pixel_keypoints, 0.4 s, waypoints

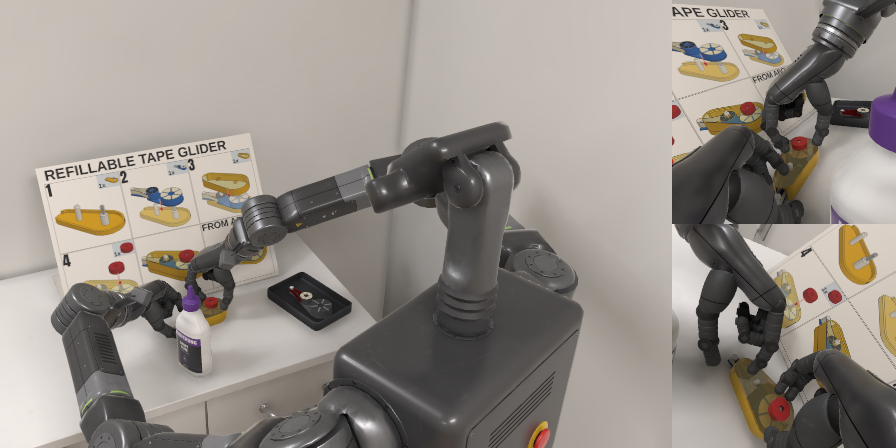R -236 145 1413, -4 86 52, -93 -22 29, 35, tips 15 21 124, 23 71 125, 6 72 125, -10 40 65, -22 39 59. L -284 181 1362, 51 62 59, -9 72 -68, 18, tips 15 -23 124, 15 -70 126, 6 -44 74, -10 -40 66, -21 -39 60. Camera 894, 5 -86 -51

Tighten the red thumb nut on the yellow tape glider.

R373532502387614505364609497t500506500i500495500m500493500r500500501l500500500 L302594503343662503348640501t500500500i499502499m499500500r500500500l500500500
